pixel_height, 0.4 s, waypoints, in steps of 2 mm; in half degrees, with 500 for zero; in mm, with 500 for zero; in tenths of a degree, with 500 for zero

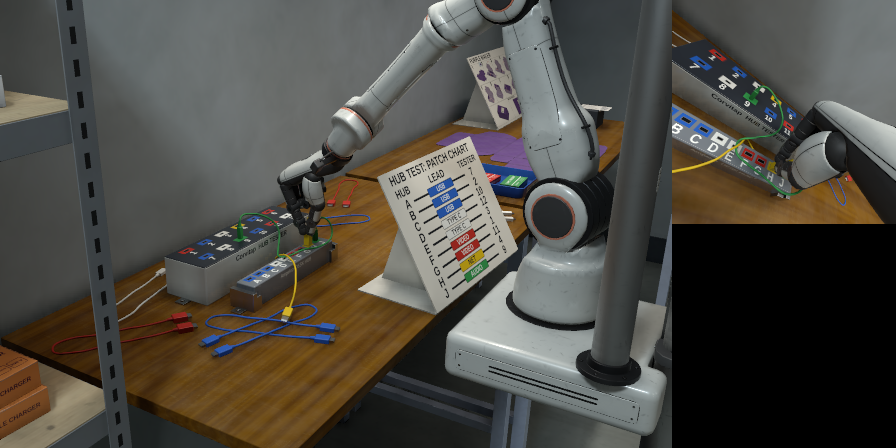R -65 584 1513, 4 99 10, -80 -3 60, 0, tips 17 56 175, 24 69 177, 9 64 89, -15 61 79, -31 59 72. Base. Camera 1560, 0 36 93, 100 -1 0

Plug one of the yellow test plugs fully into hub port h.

R304225489500500500503t504492501i498520503m500500512r501495510l501497510 B500500500
